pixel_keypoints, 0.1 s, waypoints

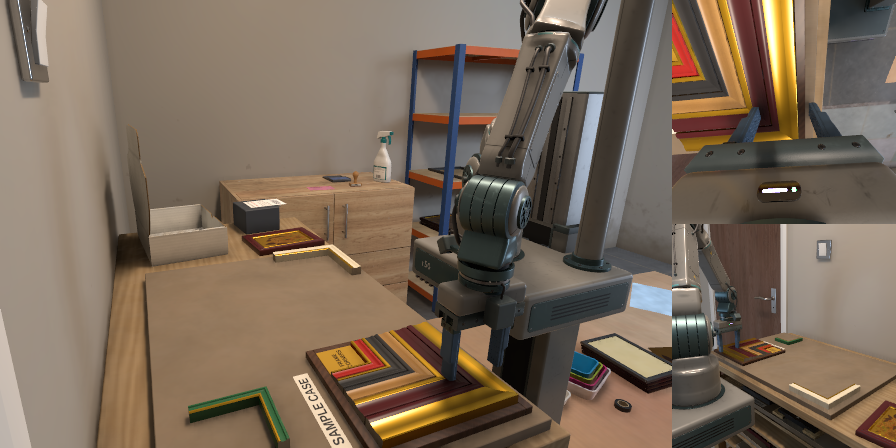R 189 192 603, -2 95 30, 91 -10 39, 70. Base. Camera 404, 2 -96 -28

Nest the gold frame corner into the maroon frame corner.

R647583498608712498660691498 B500500500
